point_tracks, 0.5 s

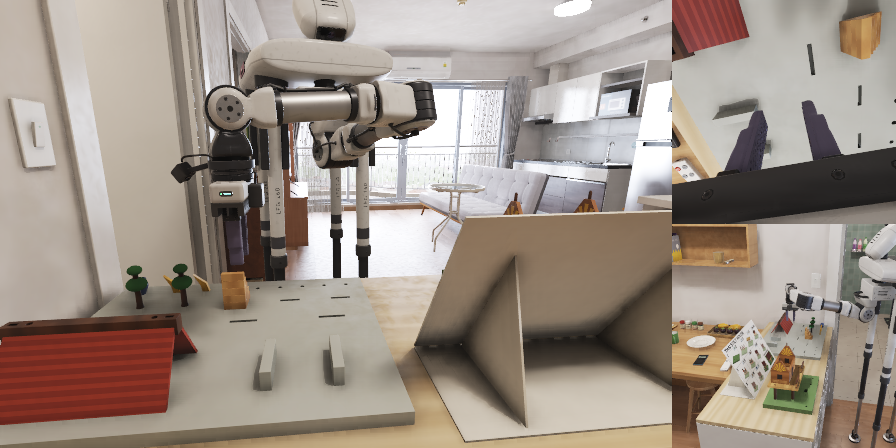R -160 47 552, 1 97 24, -10 -24 97, 36. Base. Camera 344, -1 -97 -23
0: (232.2, 178.9, 0.523)
1: (235.2, 257.2, 0.525)
2: (241.5, 246.3, 0.579)
base: (0.000, 0.000, 0.000)

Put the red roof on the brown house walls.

0: (123.2, 188.3, 0.445)
1: (126.5, 280.4, 0.446)
2: (145.6, 265.6, 0.500)
